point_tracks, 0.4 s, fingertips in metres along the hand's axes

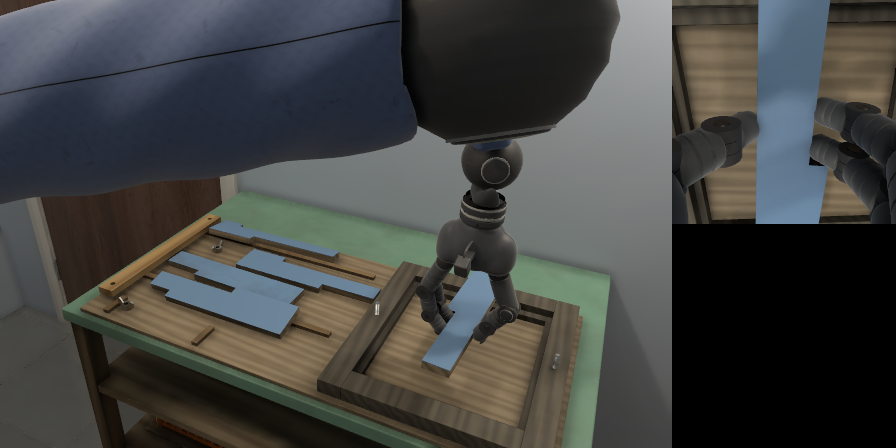R 191 150 861, -4 88 47, -86 -27 43, 35, tips 0 -28 176, 15 29 178, -15 29 178. Base. Camera 648, 1 -88 -47
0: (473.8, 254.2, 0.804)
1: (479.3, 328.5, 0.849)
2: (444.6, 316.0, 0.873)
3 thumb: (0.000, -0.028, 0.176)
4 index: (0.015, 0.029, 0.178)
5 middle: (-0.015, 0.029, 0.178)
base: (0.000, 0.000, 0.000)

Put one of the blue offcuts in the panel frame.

0: (518.6, 271.5, 0.802)
1: (518.4, 342.2, 0.852)
2: (491.5, 334.2, 0.867)
3 thumb: (0.000, -0.002, 0.165)
4 index: (0.015, 0.007, 0.171)
5 middle: (-0.015, 0.007, 0.171)
